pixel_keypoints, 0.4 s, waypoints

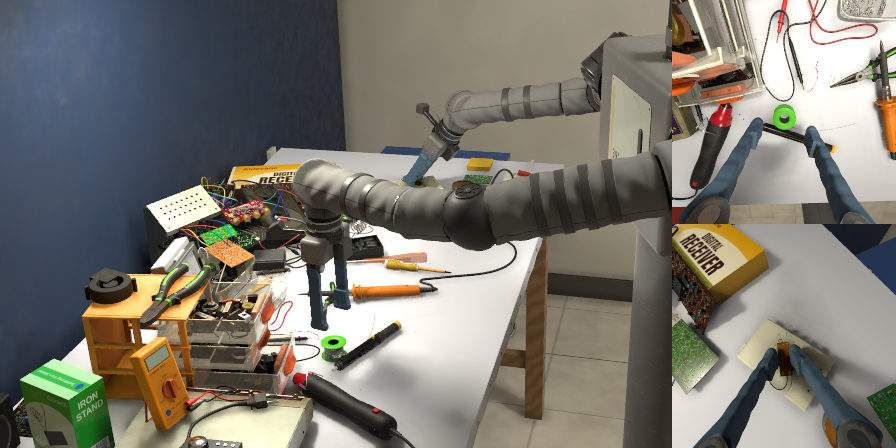R 193 -116 2543, -44 60 67, 59 -37 72, 18. L -10 158 1852, 6 90 42, 50 -39 77, 65. Camera 1009, -6 -91 -42

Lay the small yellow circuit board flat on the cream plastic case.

R600382500570435498582423502 L490551503
